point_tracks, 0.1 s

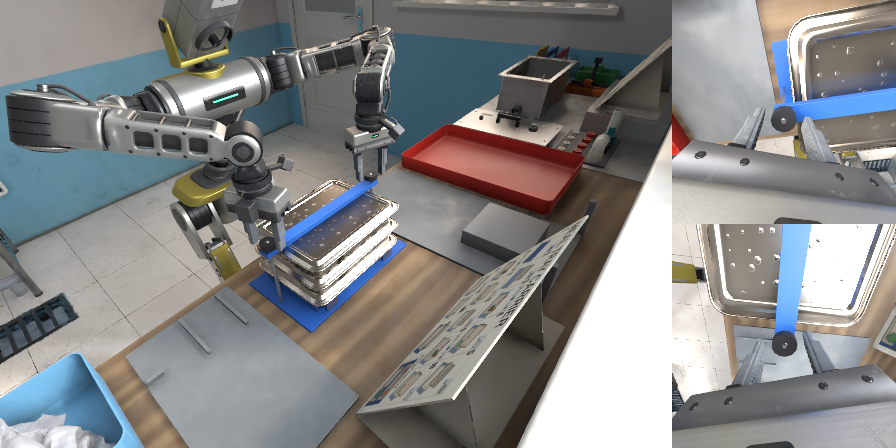R -137 33 721, 7 79 61, 92 19 -35, 52. L 86 -129 905, 7 79 61, -90 31 -30, 52. Base. Camera 1448, -7 -79 -61
0: (253.7, 188.3, 0.648)
1: (251.0, 235.6, 0.734)
2: (281.6, 243.2, 0.709)
10: (368.9, 125.7, 0.832)
11: (356.9, 175.5, 0.894)
12: (381.9, 167.7, 0.916)
base: (0.000, 0.000, 0.000)

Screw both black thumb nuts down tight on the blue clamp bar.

0: (250.9, 179.2, 0.637)
1: (248.5, 228.4, 0.722)
2: (279.5, 235.8, 0.697)
10: (368.7, 117.6, 0.821)
11: (356.5, 168.5, 0.883)
12: (381.9, 160.8, 0.905)
